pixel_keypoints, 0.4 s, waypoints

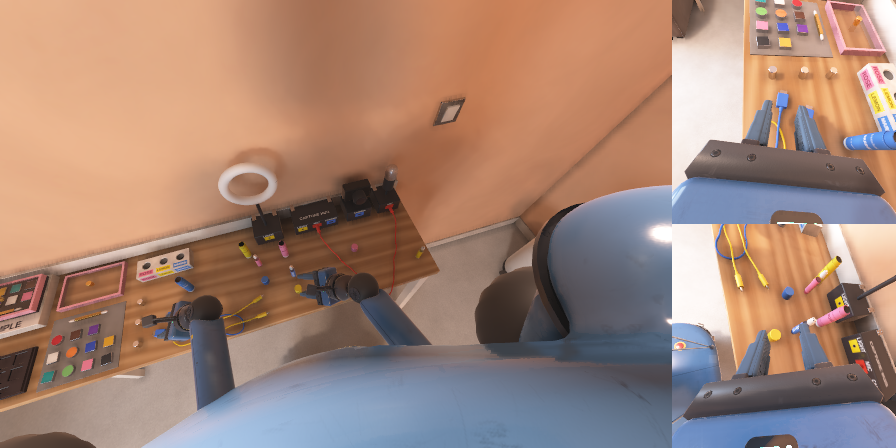R -95 183 777, -72 12 68, -16 -99 1, 42. L -492 301 746, -76 39 51, -8 -84 53, 34. Base. Camera 1656, 0 -53 -85

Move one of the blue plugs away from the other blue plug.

R496591500 L342647546 B500500500
